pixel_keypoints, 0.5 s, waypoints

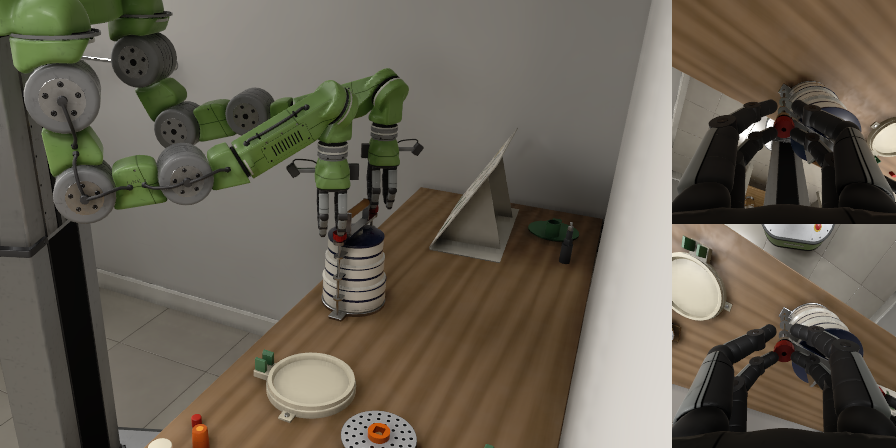R -10 6 1277, -2 92 39, -9 -39 92, 15, tips 18 -16 147, 18 15 146, -18 16 147, -18 -15 147. L 102 -54 1427, -3 92 39, 9 40 -91, 15, tips 19 15 147, 18 -15 147, -18 -15 147, -18 16 147. Base. Camera 724, 3 -92 -39

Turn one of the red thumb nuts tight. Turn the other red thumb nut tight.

R497421492502509493489500491t500500500i500500500m500500499r500500499 L544386506545463511537458502t500500499i500499500m500499501r500498501 B501500500
